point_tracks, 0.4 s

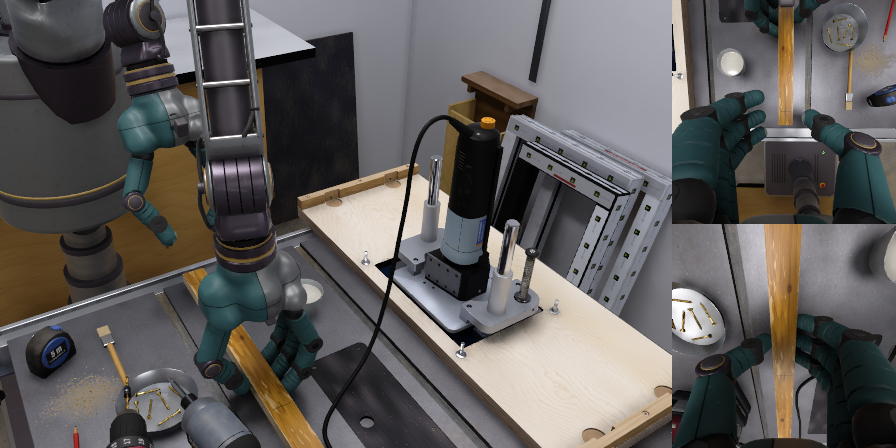R -121 234 1041, 1 82 57, 86 -30 41, 35, tips 0 -33 231, 37 30 235, 0 30 234, -37 31 234. L -253 -1 1157, 21 94 26, -86 31 -41, 63, tips 0 47 232, 37 -45 235, 0 -45 235, -37 -45 234. Camera 809, 1 -83 -56
0: (252.5, 314.7, 0.973)
1: (242.8, 377.8, 1.030)
2: (274.5, 364.2, 1.053)
3: (0.000, -0.033, 0.231)
4: (0.037, 0.030, 0.235)
5: (0.000, 0.030, 0.234)
6: (-0.037, 0.031, 0.234)
10: (172.3, 156.4, 1.126)
11: (168.3, 229.8, 1.140)
12: (213.3, 215.3, 1.174)
13: (0.000, 0.047, 0.232)
14: (0.037, -0.045, 0.235)
15: (0.000, -0.045, 0.235)
16: (-0.037, -0.045, 0.234)

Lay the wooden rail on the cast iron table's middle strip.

0: (252.2, 316.0, 0.974)
1: (241.6, 379.8, 1.030)
2: (276.4, 364.5, 1.055)
3: (0.000, -0.036, 0.232)
4: (0.037, 0.033, 0.235)
5: (0.000, 0.034, 0.234)
6: (-0.037, 0.034, 0.234)
10: (172.5, 156.5, 1.126)
11: (168.4, 229.9, 1.140)
12: (213.5, 215.4, 1.174)
15: (0.000, -0.045, 0.234)
16: (-0.037, -0.044, 0.234)
